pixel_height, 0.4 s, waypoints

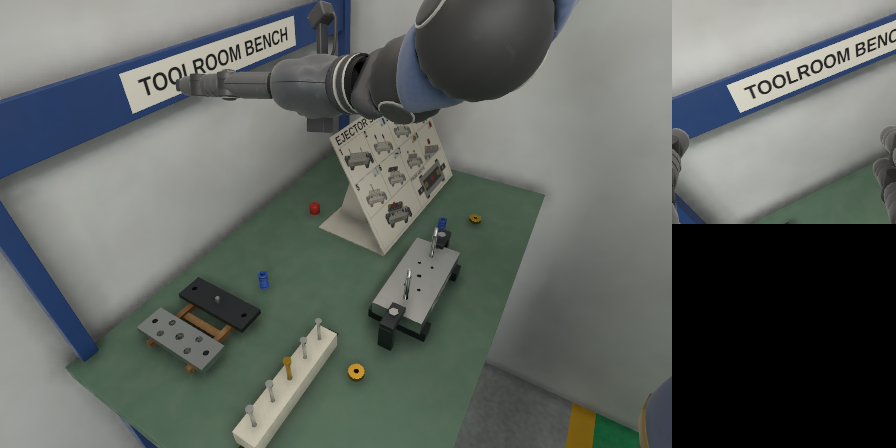R -113 206 543, -68 29 67, 73 33 60, 152, tips 0 -92 177, 15 90 178, -15 90 178. Base. Camera 655, -1 63 78, 100 1 0

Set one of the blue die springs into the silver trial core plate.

R255092448 B498508487
